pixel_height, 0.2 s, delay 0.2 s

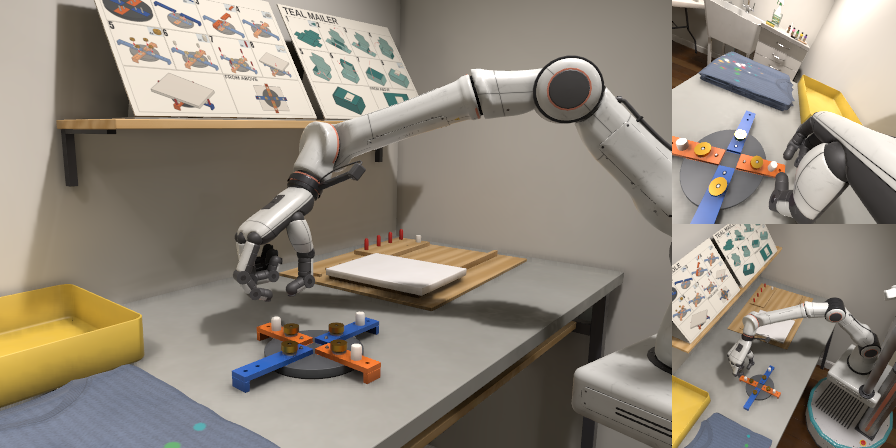R -96 288 889, 9 99 -13, -84 0 -54, 12, tips 24 43 154, 25 91 156, 9 61 105, -14 56 93, -30 55 84. Base. Camera 358, 0 18 98, 100 0 0

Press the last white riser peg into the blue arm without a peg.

R309271094502525501499t500500500i500500500m500500500r500500500l501501499 B500500500
